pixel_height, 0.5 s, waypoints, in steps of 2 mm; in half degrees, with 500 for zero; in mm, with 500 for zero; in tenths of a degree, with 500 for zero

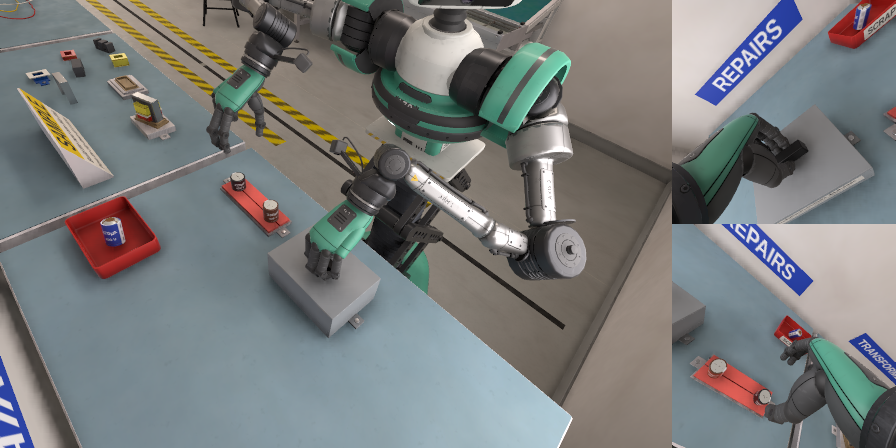R -152 439 616, -1 100 -1, -70 -1 -72, 72, tips 15 3 124, 24 90 125, 7 90 125, -10 40 66, -22 39 60. L 31 522 374, -1 100 -3, 75 3 66, 11, tips 15 -32 124, 21 -58 126, 3 -58 125, -13 -58 122, -28 -54 109. Base. Camera 1453, 8 74 67, 99 -10 0

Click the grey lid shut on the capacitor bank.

R240138507500500500500t500500500i500500500m500500500r500500499l500500500 L323259467501500498489t502484495i499511497m500505498r501502500l500500500 B500500500
